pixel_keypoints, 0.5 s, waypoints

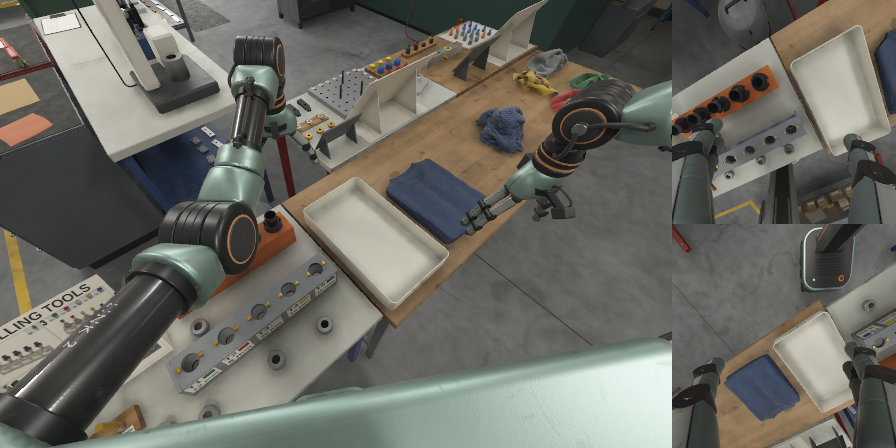R 335 -8 558, 0 57 82, -99 13 -9, 126, tips 0 -75 146, 12 74 147, -12 74 147. L -125 -146 670, 2 57 82, 99 -14 8, 126, tips 0 75 145, 12 -74 147, -12 -74 147. Base. Camera 875, 0 -57 -82

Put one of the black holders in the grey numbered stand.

R701429500700486500631500500 L350404552405448534350462561 B500500500
